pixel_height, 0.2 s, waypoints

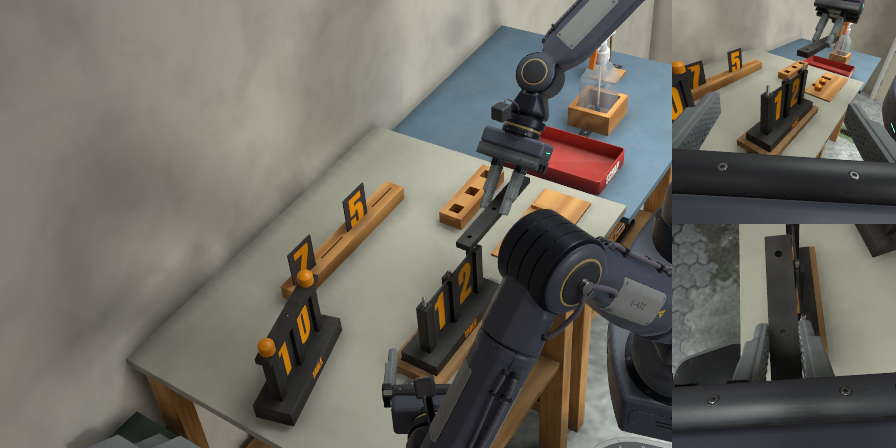R 133 1046 1214, -41 73 -55, -80 0 60, 25. L 8 1018 870, 8 12 99, 100 0 -8, 110. Base. Camera 1259, -9 65 75, 99 13 0

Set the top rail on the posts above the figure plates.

R473218218500499500475 L435357241500500500500 B500500500
